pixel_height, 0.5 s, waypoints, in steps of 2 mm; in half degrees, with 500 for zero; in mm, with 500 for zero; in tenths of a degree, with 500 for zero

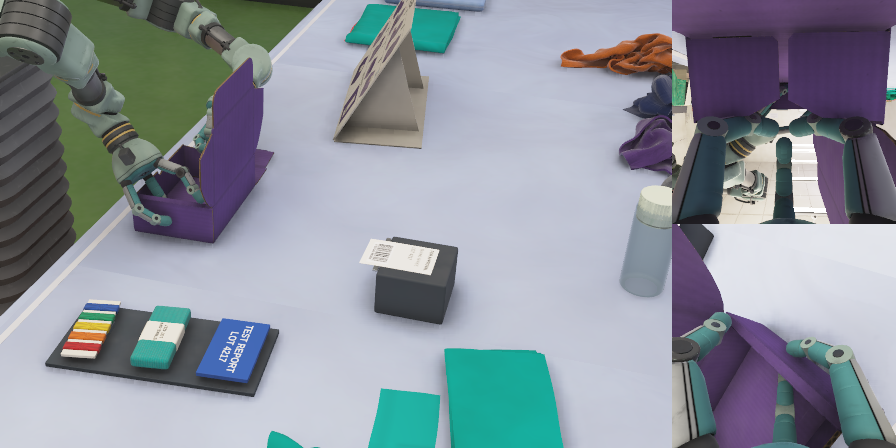R -267 813 1380, 57 70 -43, -73 68 13, 52, tips 0 -70 147, 9 7 143, -18 12 154. L -219 772 1566, -28 39 -88, 89 45 -8, 14, tips 0 15 133, 13 -7 133, -13 -7 132. Base. Camera 1656, 1 51 86, 100 -3 0

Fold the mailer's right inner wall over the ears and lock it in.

R172216421500495499485t500505500i488493492m505498499 L209153437499500501507t500504501i508501502m500500500 B500500500
